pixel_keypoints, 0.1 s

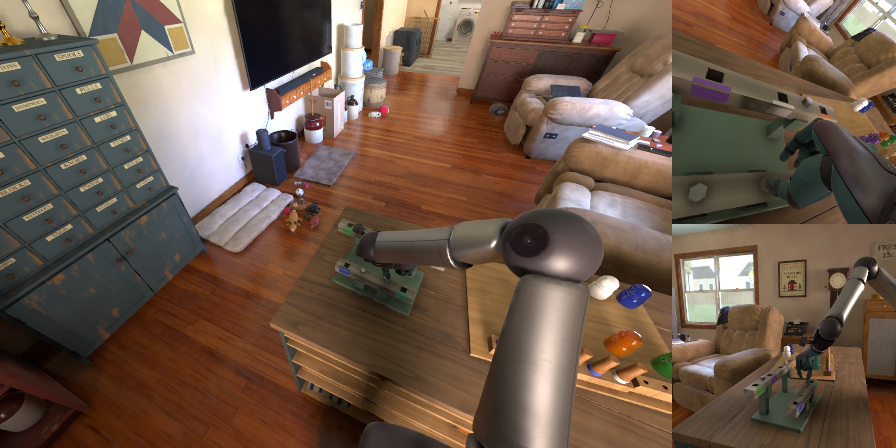R 179 155 827, 0 72 69, 85 -36 38, 12, tips 14 28 124, 15 66 125, 7 44 73, -10 41 65, -22 39 58. Base. Camera 797, 0 -73 -69

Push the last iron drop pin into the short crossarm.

R560541519550582515559573519t501500500i500499500m500500500r500500500l501500501 B500500500
